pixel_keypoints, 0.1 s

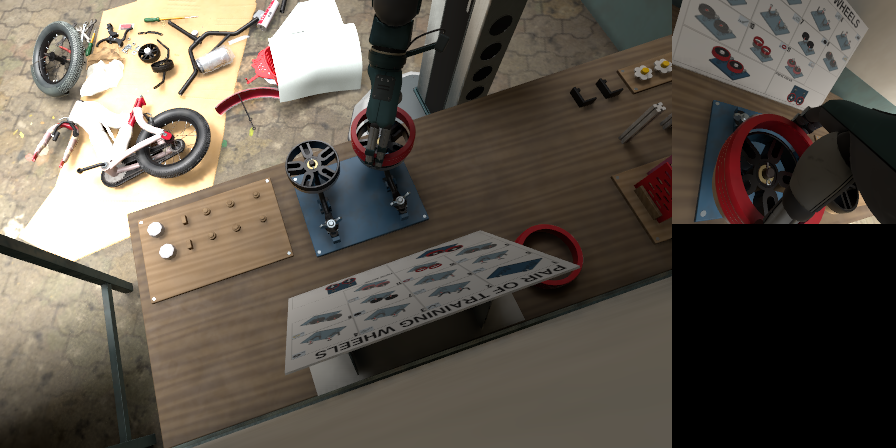R 94 -176 800, 7 34 94, -27 91 -31, 96, tips 15 -22 117, 21 115 119, 4 113 121. Base. Camera 825, -7 -34 -94

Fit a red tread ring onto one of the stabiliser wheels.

R548306500552327500539402500t498503501i499487505m501492502 B500500500
